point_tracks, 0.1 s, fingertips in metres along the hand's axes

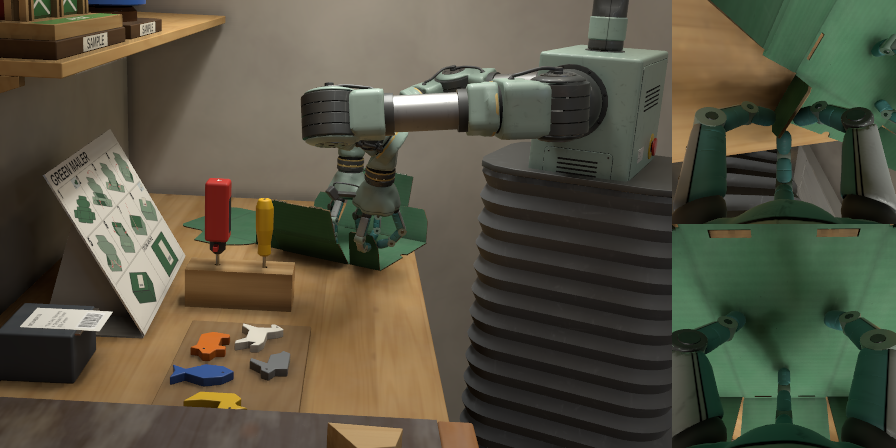R 24 25 1987, -5 96 26, 51 25 -82, 97, tips 0 -56 147, 50 29 146, -49 28 146. L 71 46 1798, -9 88 47, -51 -44 74, 22, tips 0 19 133, 16 -9 132, -17 -10 132. Base. Camera 1438, 5 -96 -27
0: (348.5, 182.2, 1.956)
1: (332.5, 227.4, 2.036)
2: (359.5, 240.8, 1.939)
3 thumb: (0.000, -0.056, 0.147)
4 index: (0.050, 0.029, 0.146)
5 middle: (-0.049, 0.028, 0.146)
10: (376.6, 193.2, 1.742)
11: (364.3, 240.9, 1.814)
12: (375.5, 250.5, 1.783)
13 thumb: (0.000, 0.019, 0.133)
14 index: (0.016, -0.009, 0.132)
15 middle: (-0.017, -0.010, 0.132)
base: (0.000, 0.000, 0.000)

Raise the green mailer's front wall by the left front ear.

0: (349.1, 187.5, 1.960)
1: (332.8, 232.5, 2.039)
2: (359.7, 246.0, 1.943)
4 index: (0.047, 0.028, 0.147)
5 middle: (-0.049, 0.027, 0.147)
10: (375.8, 193.7, 1.743)
11: (364.5, 242.1, 1.812)
12: (373.9, 250.2, 1.786)
13 thumb: (0.000, 0.017, 0.133)
14 index: (0.014, -0.008, 0.132)
15 middle: (-0.014, -0.008, 0.132)
